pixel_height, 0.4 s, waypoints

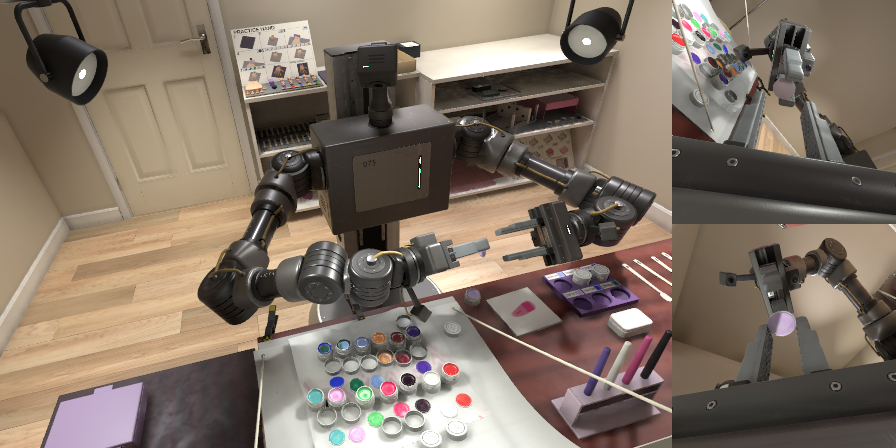R 213 465 574, 94 4 35, -27 71 65, 26. L 273 472 584, -97 0 -23, -16 -71 69, 37. Base. Camera 623, -5 57 82, 100 8 0

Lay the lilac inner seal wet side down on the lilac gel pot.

R476246157501500499497 L506243151 B500500500
